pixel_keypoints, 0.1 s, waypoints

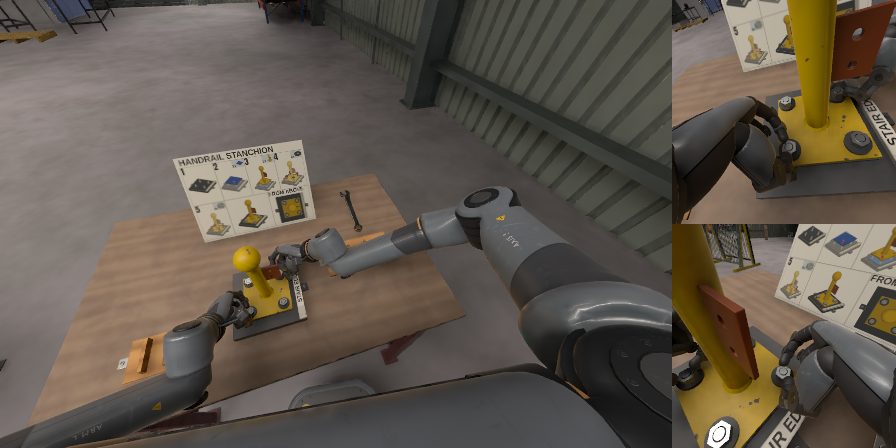R -176 153 694, -40 82 40, -66 -56 50, 4, tips 11 31 106, 25 59 111, 6 45 63, -14 43 56. L -244 244 620, 33 50 80, 56 58 -60, 7, tips 18 -29 109, 25 -59 110, 6 -45 64, -14 -43 56. Base. Camera 1523, 0 -64 -77

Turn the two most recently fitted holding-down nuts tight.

R457530499445574509443569504t511519491i498478481m500500500r500499501 L380615503413635506411626498t502478487i498522484m500500500r500500500 B500500500
